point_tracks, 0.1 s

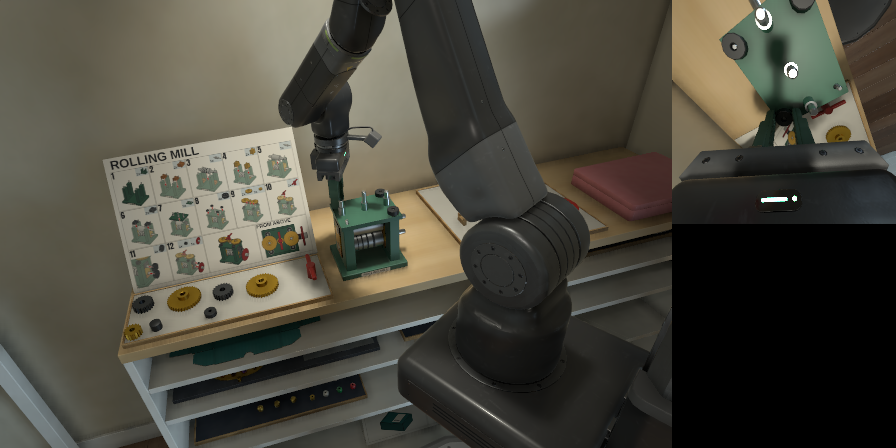R 3 -54 949, 9 83 55, -20 55 -81, 24. Camera 629, -9 -83 -55
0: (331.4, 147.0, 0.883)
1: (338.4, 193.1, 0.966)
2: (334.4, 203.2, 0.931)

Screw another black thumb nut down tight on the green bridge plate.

0: (331.2, 146.7, 0.883)
1: (337.2, 195.4, 0.957)
2: (335.1, 200.1, 0.941)
